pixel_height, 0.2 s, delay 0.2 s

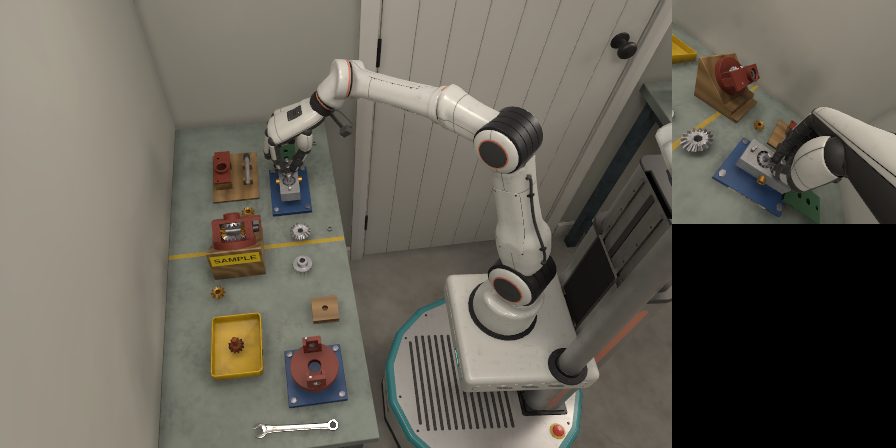R -124 1060 954, -8 100 -2, -99 -8 -14, 0, tips 21 55 177, 34 75 178, 9 76 178, -15 60 81, -31 58 74. Base. Camera 1147, 0 81 59, 100 0 0

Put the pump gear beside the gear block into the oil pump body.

R288165087500500500516t500488501i502514502m501515501r500500504l501499502 B500500500
